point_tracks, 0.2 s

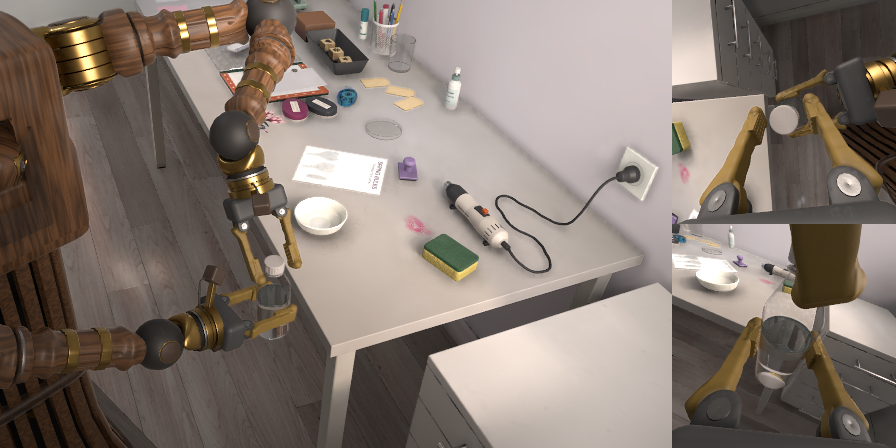R -99 127 1081, 74 -21 64, 64 52 -57, 51. L -94 65 1028, 26 93 24, -83 35 -43, 48. Camera 865, 8 -78 -62
0: (210.9, 323.9, 1.004)
1: (261.5, 288.7, 1.101)
2: (287.3, 314.1, 1.061)
10: (251.4, 191.6, 0.998)
11: (254.8, 273.4, 1.013)
12: (293.1, 257.0, 1.042)

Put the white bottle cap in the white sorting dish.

0: (210.8, 323.8, 1.004)
1: (262.0, 289.1, 1.100)
2: (286.5, 313.2, 1.062)
10: (255.2, 191.2, 0.989)
11: (253.1, 269.3, 1.026)
12: (295.9, 259.7, 1.026)
